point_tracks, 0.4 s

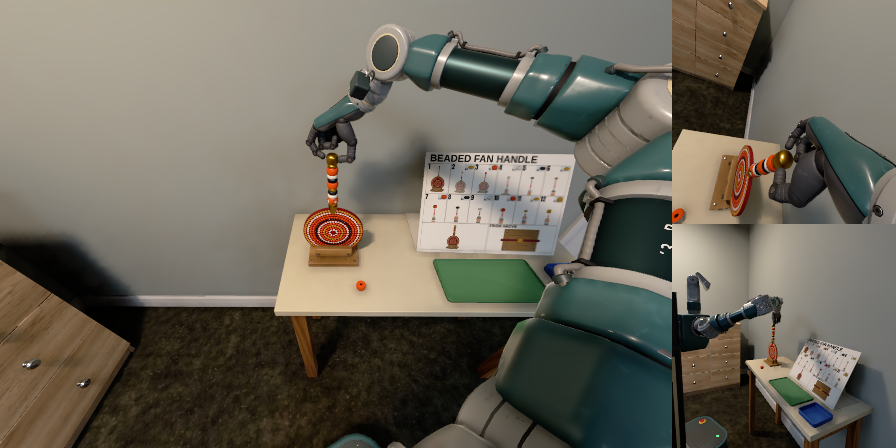R -9 -140 511, 0 75 66, -91 -28 32, 18, tips 18 24 106, 17 70 108, 6 43 68, -10 41 59, -22 41 54. Base. Head -25 42. Camera 554, 0 -74 -67
0: (330.2, 101.8, 0.432)
1: (338.7, 162.4, 0.505)
2: (323.5, 159.1, 0.517)
3: (0.018, 0.024, 0.106)
4: (0.017, 0.070, 0.108)
5: (0.006, 0.043, 0.068)
6: (-0.010, 0.041, 0.059)
7: (-0.022, 0.041, 0.054)
base: (0.000, 0.000, 0.000)
head: (-0.437, 0.732)

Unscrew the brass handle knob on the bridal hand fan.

0: (330.1, 101.5, 0.429)
1: (333.4, 164.5, 0.496)
2: (328.0, 157.1, 0.522)
5: (0.006, 0.044, 0.074)
6: (-0.010, 0.040, 0.065)
7: (-0.022, 0.040, 0.057)
head: (-0.435, 0.733)
